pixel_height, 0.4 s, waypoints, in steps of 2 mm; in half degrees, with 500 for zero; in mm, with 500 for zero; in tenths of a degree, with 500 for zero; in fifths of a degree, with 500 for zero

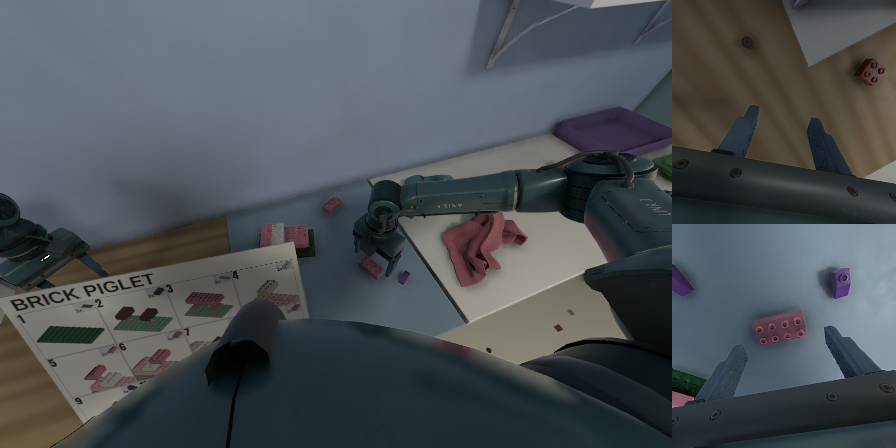R 94 549 344, 0 100 0, 72 0 -70, 88. L -534 503 250, 13 99 -11, -43 -4 -90, 55. Base. Head -15 50. Camera 1367, 0 77 64, 100 0 0

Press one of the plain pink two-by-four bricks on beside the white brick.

R372259409500500500500 L035317430499517495500 B500500500 E501499
